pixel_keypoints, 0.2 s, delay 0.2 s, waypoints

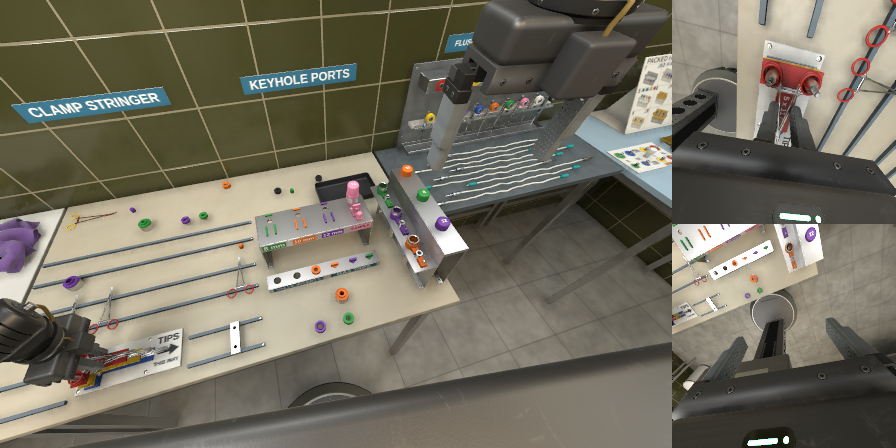R 164 -76 275, 0 61 79, 99 -11 9, 110. L -513 291 565, 0 61 79, -27 -76 59, 18. Base. Camera 693, 0 -61 -79

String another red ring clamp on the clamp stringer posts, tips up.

R737175499 L216679504266682510260719496 B500500500
